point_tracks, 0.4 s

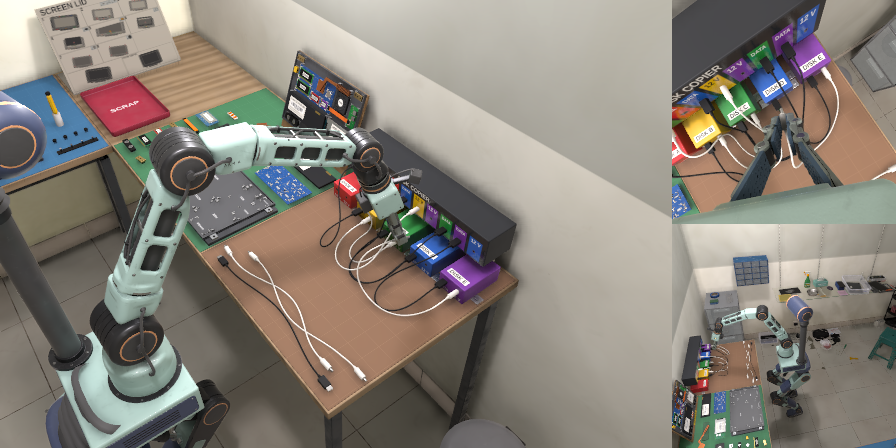R 144 24 1329, 33 60 72, 32 65 -69, 10. Base. Camera 1082, -1 -72 -69
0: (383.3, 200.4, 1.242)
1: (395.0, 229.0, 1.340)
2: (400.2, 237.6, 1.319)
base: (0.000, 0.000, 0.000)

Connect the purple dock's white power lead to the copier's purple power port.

0: (402.5, 190.4, 1.277)
1: (410.4, 217.6, 1.377)
2: (415.7, 222.4, 1.365)
